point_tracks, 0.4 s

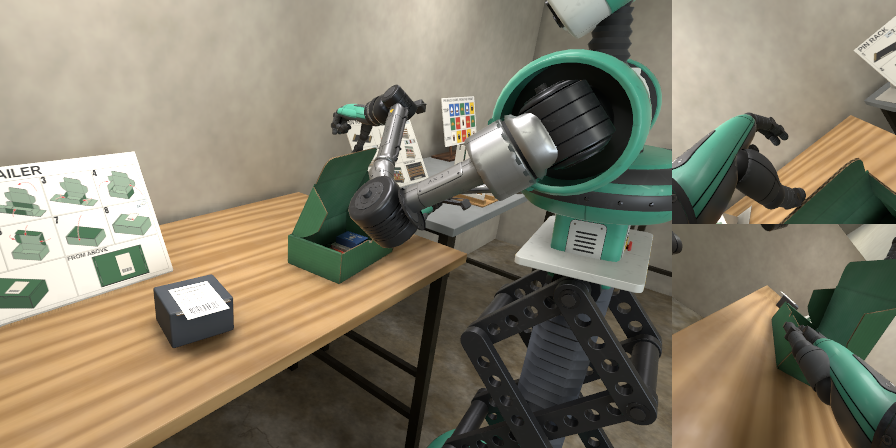R 200 51 1310, -39 92 3, -61 -23 -75, 29, tips 55 104 74, 27 143 97, 5 153 102, -17 146 96, -39 122 86. L 27 -215 1165, -36 65 67, 51 74 -44, 70, tips 15 -5 125, 24 -89 126, 7 -89 125, -10 -40 66, -21 -39 60. Base. Camera 1308, 6 -93 -36
0: (420.4, 202.7, 1.306)
1: (408.0, 242.4, 1.329)
2: (399.5, 238.9, 1.292)
3: (0.055, 0.104, 0.074)
4: (0.027, 0.143, 0.097)
5: (0.005, 0.153, 0.102)
6: (-0.017, 0.146, 0.096)
7: (-0.039, 0.122, 0.086)
10: (364.1, 101.0, 1.084)
11: (354.7, 151.2, 1.145)
12: (336.7, 128.3, 1.185)
13: (0.015, -0.005, 0.125)
14: (0.024, -0.089, 0.126)
15: (0.007, -0.089, 0.125)
16: (-0.010, -0.040, 0.066)
17: (-0.021, -0.039, 0.060)
base: (0.000, 0.000, 0.000)

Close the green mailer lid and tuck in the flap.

0: (419.6, 203.8, 1.307)
1: (408.3, 243.7, 1.331)
2: (399.5, 240.6, 1.294)
3: (0.056, 0.104, 0.074)
4: (0.026, 0.144, 0.096)
6: (-0.016, 0.138, 0.105)
7: (-0.039, 0.123, 0.086)
10: (380.6, 115.2, 1.064)
11: (367.5, 163.8, 1.131)
12: (350.0, 138.3, 1.166)
13: (0.015, -0.004, 0.125)
